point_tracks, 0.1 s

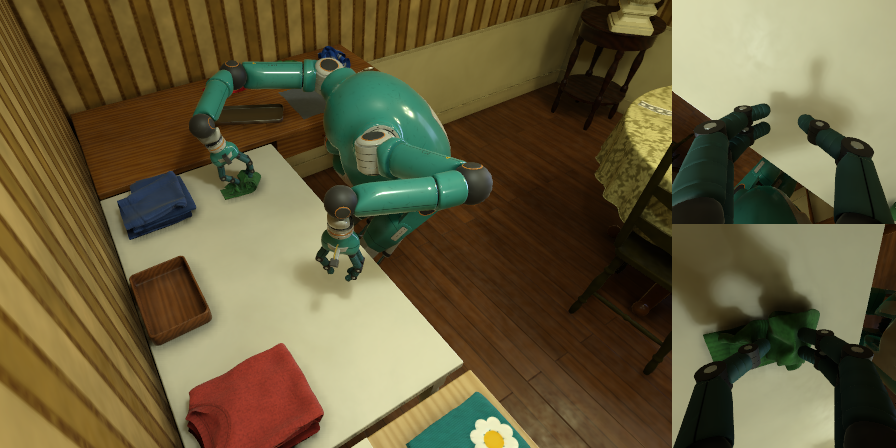R -312 -158 1455, 33 54 77, 82 -57 4, 30, tips 0 -24 146, 12 23 147, -12 23 147. L 11 117 1095, 0 70 72, -97 -17 17, 30, tips 0 24 146, 12 -23 146, -12 -23 147. Base. Camera 958, -1 -71 -71
0: (221.7, 151.4, 1.362)
1: (234.8, 179.7, 1.454)
2: (247.3, 171.1, 1.456)
3: (0.000, -0.024, 0.146)
4: (0.012, 0.023, 0.147)
5: (-0.012, 0.023, 0.147)
10: (339.4, 237.5, 1.009)
11: (329.5, 268.1, 1.099)
12: (349.0, 271.9, 1.090)
13: (0.000, 0.024, 0.146)
14: (0.012, -0.023, 0.146)
15: (-0.012, -0.023, 0.147)
base: (0.000, 0.000, 0.000)

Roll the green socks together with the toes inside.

0: (226.2, 148.6, 1.364)
1: (233.7, 179.0, 1.451)
2: (246.8, 172.3, 1.459)
5: (-0.012, 0.022, 0.146)
10: (339.4, 237.5, 1.009)
11: (329.5, 268.0, 1.099)
12: (349.0, 271.9, 1.090)
13: (0.000, 0.024, 0.145)
